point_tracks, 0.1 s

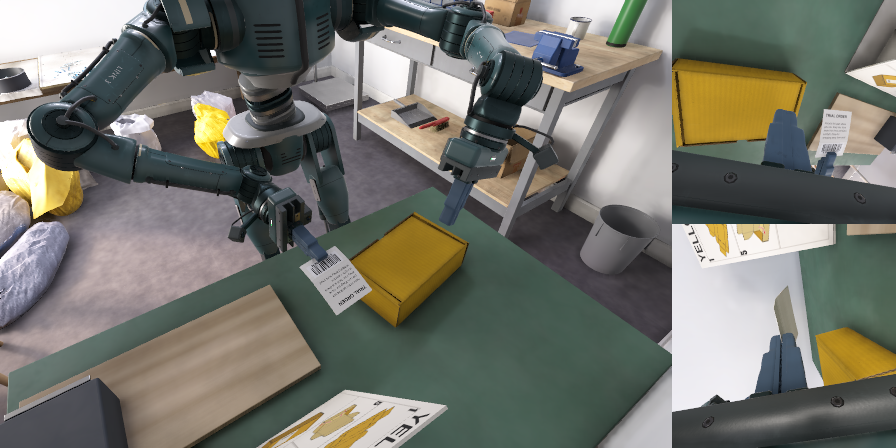R -29 53 611, 63 62 -46, -10 66 75, 0. L 179 -12 575, -26 86 43, -69 15 -71, 0. Base. Camera 580, -1 -74 -67
0: (277.7, 211.4, 0.666)
1: (318.2, 251.0, 0.603)
2: (317.5, 258.0, 0.618)
10: (480.7, 142.4, 0.523)
11: (444.9, 216.0, 0.568)
12: (450.8, 214.3, 0.582)
base: (0.000, 0.000, 0.000)

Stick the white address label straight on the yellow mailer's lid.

0: (302.3, 200.4, 0.694)
1: (344.4, 237.3, 0.634)
2: (342.9, 244.2, 0.649)
10: (461.8, 151.8, 0.523)
11: (433.0, 223.1, 0.580)
12: (439.6, 219.7, 0.593)
